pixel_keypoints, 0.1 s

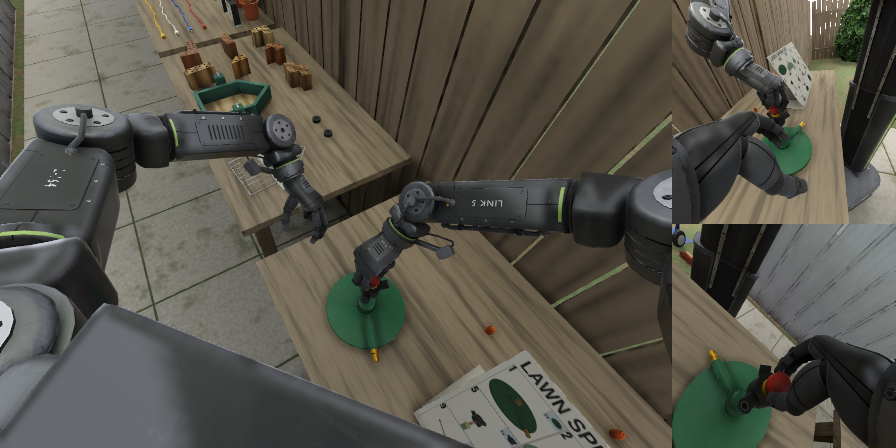R 75 113 621, 1 55 83, -85 44 -28, 22, tips 12 20 104, 20 53 105, 6 55 105, -8 34 52, -18 33 46. L -75 17 643, -21 87 45, -92 -33 22, 53, tips 13 -6 105, 20 -72 105, 5 -72 105, -8 -34 55, -18 -33 50. Base. Camera 769, 0 -55 -83

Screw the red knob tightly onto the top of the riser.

R543538501543580491530580510t501510497i499493498m499491497r500500498l501501499 L473431500448501501480520499t501500500i500499500r500500500l501500500 B500500500
